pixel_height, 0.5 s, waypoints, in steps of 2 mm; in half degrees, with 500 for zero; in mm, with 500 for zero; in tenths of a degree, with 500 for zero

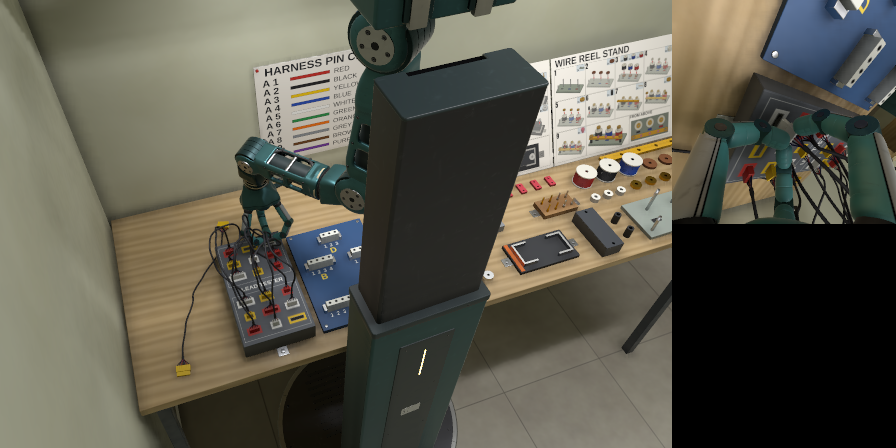R -144 1084 912, 16 90 -41, 28 -44 -85, 12, tips 0 -3 129, 17 10 139, -18 10 139. Base. Camera 1924, 1 75 67, 100 -2 0

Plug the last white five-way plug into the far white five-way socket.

R268241415499498502488t500496504i483490489m517490489
